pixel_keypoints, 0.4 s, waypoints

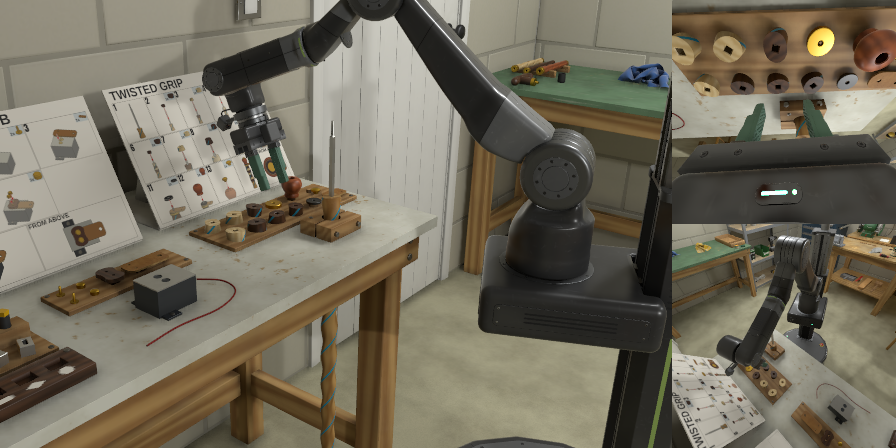R -128 -89 1566, 31 94 14, 56 -30 77, 50. Base. Camera 600, 2 -93 -37

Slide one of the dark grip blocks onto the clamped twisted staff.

R419377501428468498450453501 B500500500
